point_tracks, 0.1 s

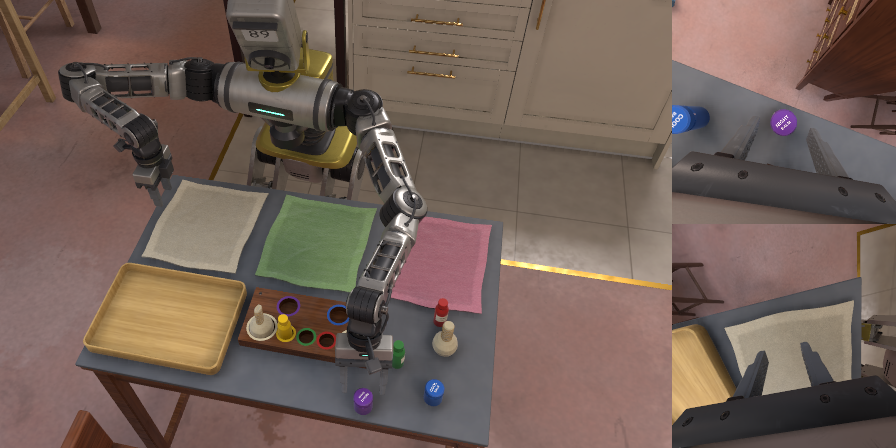R -435 -77 1608, 3 63 77, 22 -76 61, 46. L 56 332 1311, 0 86 51, -100 -3 6, 66. Base. Camera 1300, -3 -63 -77
0: (149.4, 158.4, 1.516)
1: (156.4, 202.2, 1.588)
2: (166.5, 183.0, 1.629)
10: (363.4, 340.3, 1.249)
11: (341.3, 384.4, 1.313)
12: (383.5, 386.4, 1.308)
base: (0.000, 0.000, 0.000)

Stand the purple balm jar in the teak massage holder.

10: (363.4, 342.5, 1.253)
11: (341.3, 386.4, 1.317)
12: (383.5, 388.3, 1.312)
